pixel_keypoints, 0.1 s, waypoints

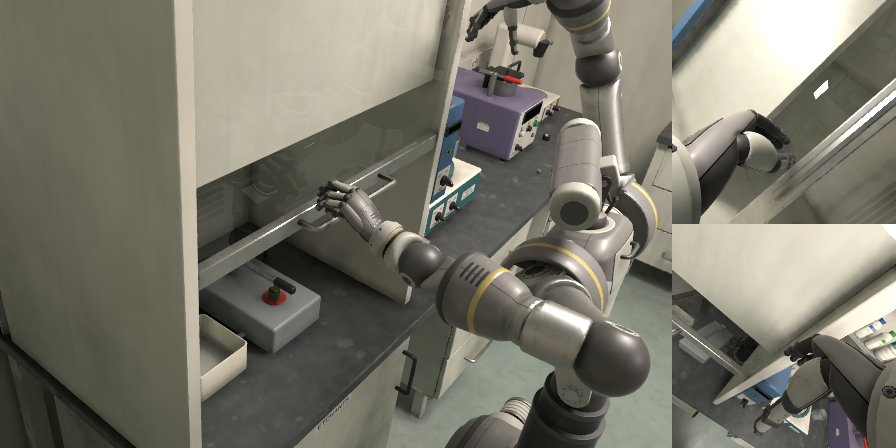R 312 -361 1299, -10 83 54, -79 -40 47, 81, tips 13 -10 103, 18 89 104, 3 90 105, -11 90 102, -24 88 86. L -10 -29 1134, -75 0 66, 22 94 25, 15, tips 13 -36 104, 17 -64 105, 4 -65 105, -11 -49 102, -23 -50 92. Camera 1111, 10 -83 -54

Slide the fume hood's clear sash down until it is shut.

R668141500 L538553556489559551486539554t500502500i500512500m500511500r500507500l500506500
